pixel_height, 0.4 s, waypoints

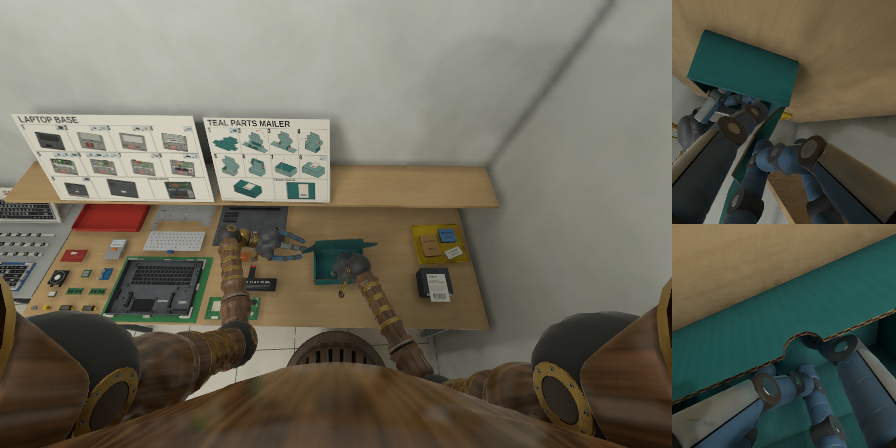R 35 1081 393, -15 94 32, -43 -35 83, 0, tips 0 27 160, 32 6 187, -1 36 191, -30 4 188. L -166 989 448, 80 59 9, -56 71 42, 0, tips 0 -24 158, 32 -6 189, -3 -35 191, -33 -4 190. Base. Head 0 60. Camera 1109, 0 87 50, 100 0 0

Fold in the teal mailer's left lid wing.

R342269016498499501500t500502498i507497502m500497500r494495503 L301258113466467498500t500500499i500500500m504500497r500500500 B500500500 E499500
